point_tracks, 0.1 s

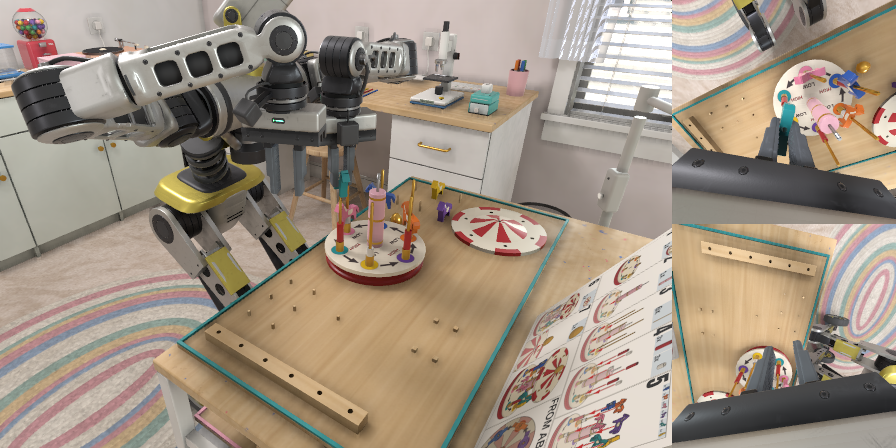R -73 -58 678, -1 87 49, -98 -11 18, 26. L 9 -82 815, 0 87 49, 95 -15 26, 14. Base. Camera 527, 0 -87 -50
0: (282.4, 105.0, 0.619)
1: (301.3, 186.0, 0.674)
2: (271.8, 183.1, 0.682)
10: (340.5, 111.7, 0.756)
11: (348.8, 176.3, 0.819)
12: (331.0, 178.6, 0.810)
base: (0.000, 0.000, 0.000)

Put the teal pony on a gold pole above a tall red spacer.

0: (282.4, 105.0, 0.619)
1: (301.3, 186.0, 0.674)
2: (271.9, 183.1, 0.682)
10: (340.5, 117.1, 0.760)
11: (347.3, 181.0, 0.823)
12: (332.4, 183.0, 0.816)
